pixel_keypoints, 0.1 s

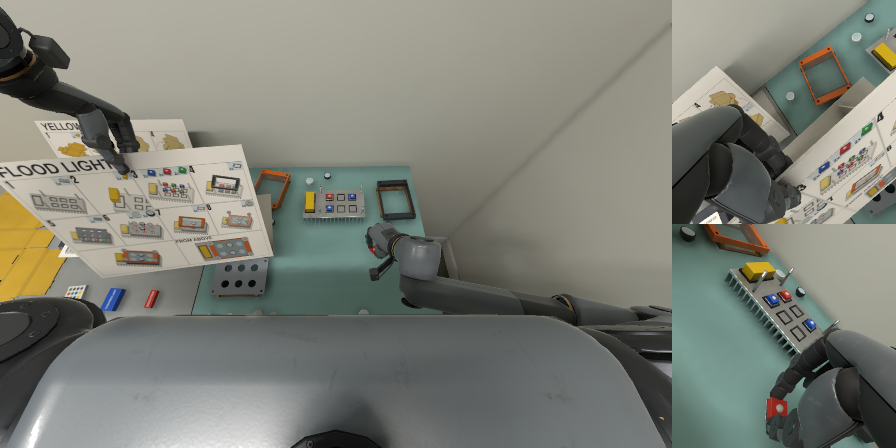R 114 73 651, 1 48 88, -32 -83 45, 4, tips 16 33 123, 25 62 125, 6 45 64, -13 42 56. L -384 -109 409, 2 85 52, 4 52 -85, 0, tips 17 -37 123, 24 -52 125, 6 -50 125, -14 -42 56. Base. Head 0 62. Camera 688, 0 -47 -88

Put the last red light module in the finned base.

R532478529528512528526505522t503512497i499487495m500500500r500499500 L251295499286412499294408499t503475488i499512495m500511494r500500500 B500500500 E500500
